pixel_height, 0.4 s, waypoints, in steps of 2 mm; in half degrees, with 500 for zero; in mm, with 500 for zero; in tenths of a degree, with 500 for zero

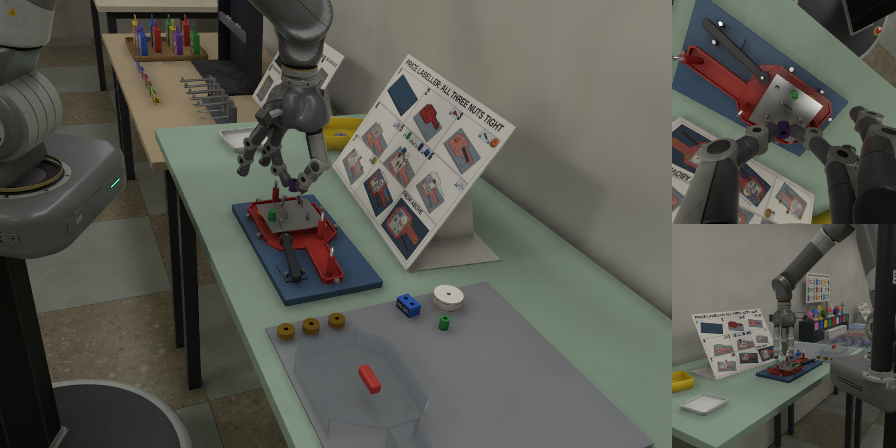R -33 479 960, 0 100 -1, -81 1 59, 13, tips 0 -20 175, 30 94 176, 0 16 178, -30 96 176. Base. Camera 1450, 5 51 86, 100 -9 0

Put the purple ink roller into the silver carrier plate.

R283183472501474501487t500509497i500500500m500486495r500500500
